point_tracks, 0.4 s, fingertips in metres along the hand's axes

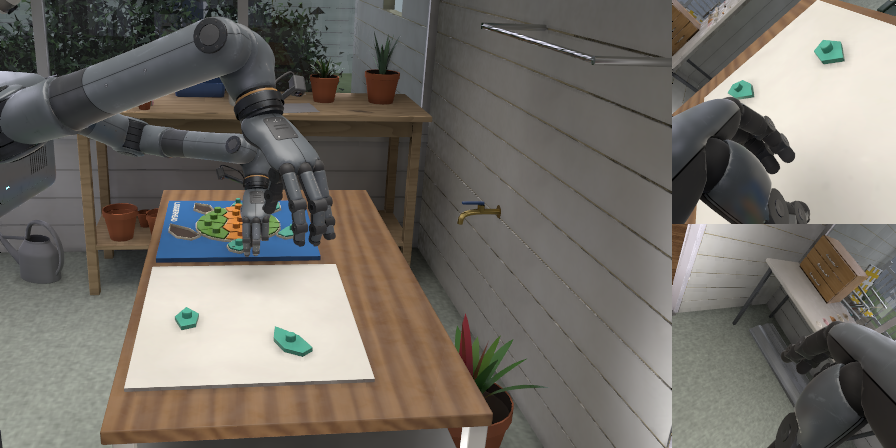R -55 -8 961, -5 94 35, 62 30 -73, 96, tips 17 -13 122, 29 106 123, 6 107 125, -18 107 121. L -206 53 1763, -5 94 34, -15 -35 93, 38, tips 17 -20 123, 26 -74 125, 6 -74 125, -13 -40 66. Base. Camera 1560, 4 -94 -35
0: (296.2, 127.1, 0.919)
1: (269.1, 204.4, 1.003)
2: (320.1, 230.4, 0.919)
3 thumb: (0.017, -0.013, 0.122)
4 index: (0.029, 0.106, 0.123)
5 middle: (0.006, 0.107, 0.125)
6 ring: (-0.018, 0.107, 0.121)
10: (249.9, 197.5, 1.722)
11: (249.1, 240.4, 1.790)
12: (250.0, 249.4, 1.736)
13 thumb: (0.017, -0.020, 0.123)
14 index: (0.026, -0.074, 0.125)
15 middle: (0.006, -0.074, 0.125)
16 ring: (-0.013, -0.040, 0.066)
base: (0.000, 0.000, 0.000)

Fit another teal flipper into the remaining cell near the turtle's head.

0: (296.3, 127.2, 0.919)
1: (269.2, 204.4, 1.003)
2: (320.2, 230.5, 0.919)
4 index: (0.029, 0.106, 0.124)
10: (259.7, 210.5, 1.637)
11: (259.1, 255.0, 1.705)
12: (260.0, 264.9, 1.652)
16 ring: (-0.013, -0.040, 0.067)
